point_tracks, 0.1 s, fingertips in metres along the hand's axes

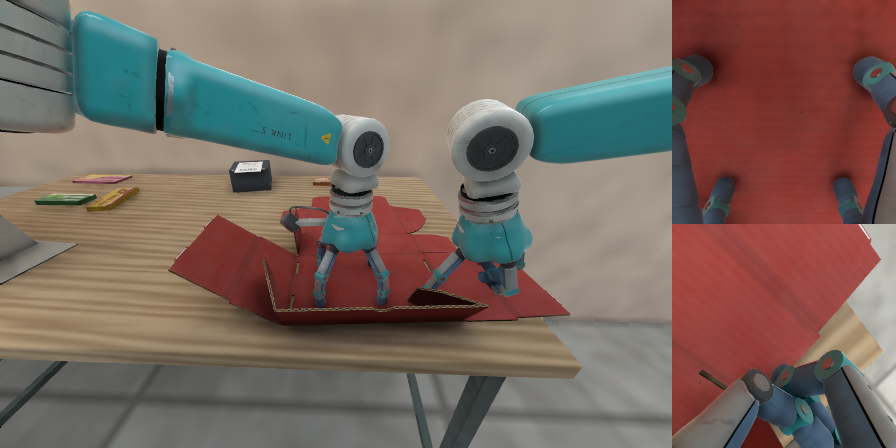R 222 89 353, 33 82 46, 4 48 -88, 0, tips 0 25 80, -10 0 95, 0 -1 108, -98 0 107. L 21 90 411, 0 88 47, -73 -32 60, 114, tips 0 63 123, 64 0 123, 0 -64 123, -64 0 123. Base. Head -2 28. Camera 1067, 0 -88 -47
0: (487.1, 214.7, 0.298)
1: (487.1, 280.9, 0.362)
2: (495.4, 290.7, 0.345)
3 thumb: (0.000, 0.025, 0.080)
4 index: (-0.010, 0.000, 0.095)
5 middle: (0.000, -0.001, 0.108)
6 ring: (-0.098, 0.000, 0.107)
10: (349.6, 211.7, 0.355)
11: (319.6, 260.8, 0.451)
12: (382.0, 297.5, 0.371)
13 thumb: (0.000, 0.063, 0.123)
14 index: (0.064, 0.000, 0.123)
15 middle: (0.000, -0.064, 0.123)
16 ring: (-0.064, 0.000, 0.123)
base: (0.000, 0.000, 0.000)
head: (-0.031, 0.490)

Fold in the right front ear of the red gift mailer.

0: (499.5, 206.0, 0.302)
1: (501.2, 275.7, 0.360)
2: (508.0, 285.3, 0.343)
3 thumb: (0.000, 0.023, 0.085)
4 index: (-0.016, 0.000, 0.083)
5 middle: (0.000, -0.010, 0.098)
6 ring: (-0.097, 0.000, 0.107)
10: (348.4, 219.3, 0.359)
11: (321.9, 267.9, 0.451)
12: (376.4, 301.0, 0.380)
13 thumb: (0.000, 0.062, 0.124)
14 index: (0.055, 0.000, 0.126)
15 middle: (0.000, -0.061, 0.124)
16 ring: (-0.065, 0.000, 0.123)
